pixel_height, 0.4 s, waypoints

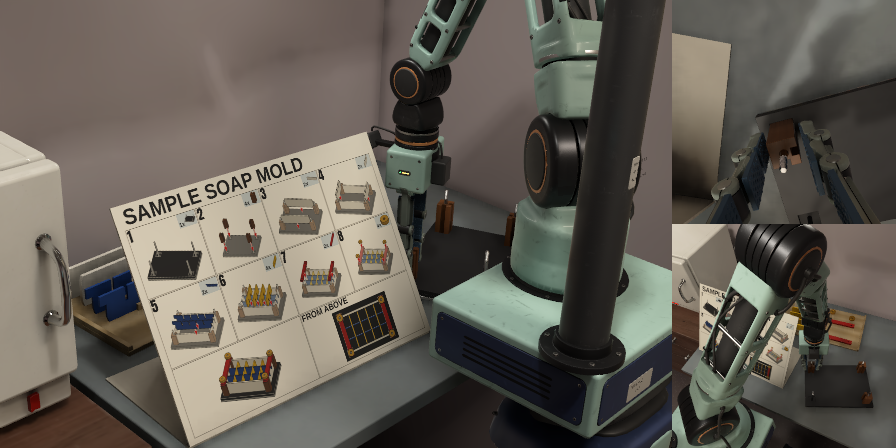R 134 736 1433, 0 100 -1, 38 1 92, 34. Base. Camera 796, 1 43 90, 100 -3 0

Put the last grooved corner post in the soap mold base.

R408244076 B500500500
